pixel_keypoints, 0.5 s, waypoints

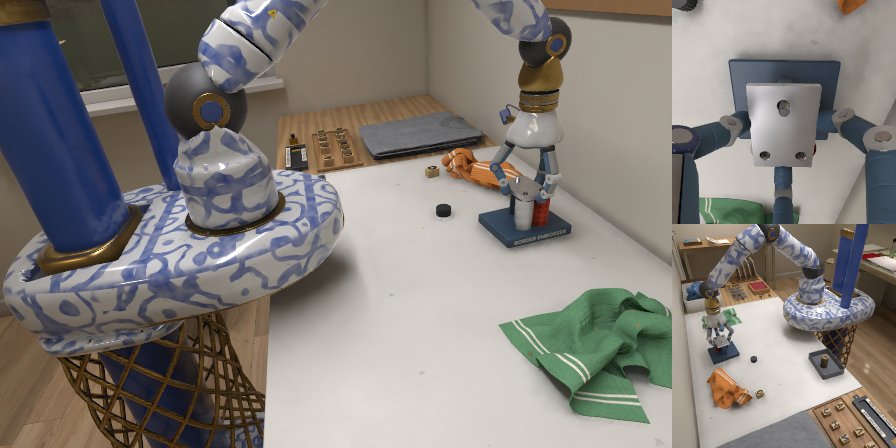R 358 -66 779, 13 87 48, 95 3 -31, 58, tips 0 -39 146, 34 18 146, -30 16 145. Base. Camera 463, -13 -86 -49

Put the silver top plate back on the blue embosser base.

R697351499666446500715446499t500499500i501500500m499501500 B500500500
